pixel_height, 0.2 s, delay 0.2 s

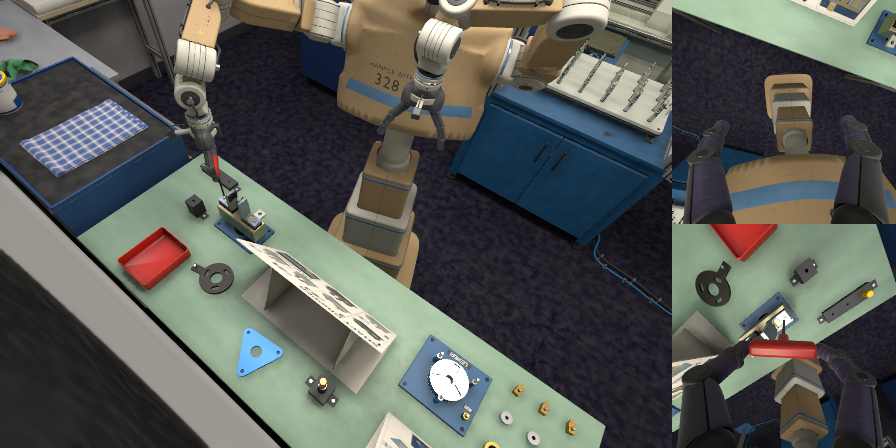R -293 746 706, 1 100 -1, -21 1 98, 73, tips 0 -47 146, 0 43 147. L 218 588 674, 0 100 0, -95 0 31, 126, tips 0 75 146, 0 -74 147. Base. Camera 1004, 5 82 57, 100 -6 0

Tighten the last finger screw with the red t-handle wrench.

R213164258500393500485t500533493i500455487 L410136416 B500500500
